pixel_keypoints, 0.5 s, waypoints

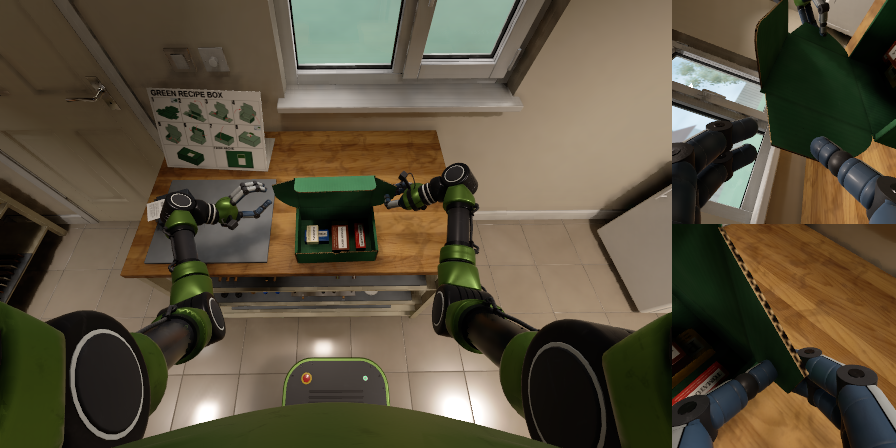R 176 -97 937, -43 -16 89, 68 -70 21, 0, tips 0 -13 143, 12 0 143, -12 6 145. L -220 -85 881, 88 -42 23, 13 67 73, 41, tips 0 30 145, 12 -29 147, -12 -29 147. Base. Head 0 60. Camera 1755, 0 -50 -87

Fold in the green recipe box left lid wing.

R578458500550458499556449501t500520491i500484490m500481490 L387478481426466508415435532t500500500i500500500m500500500 B500500500 E500500
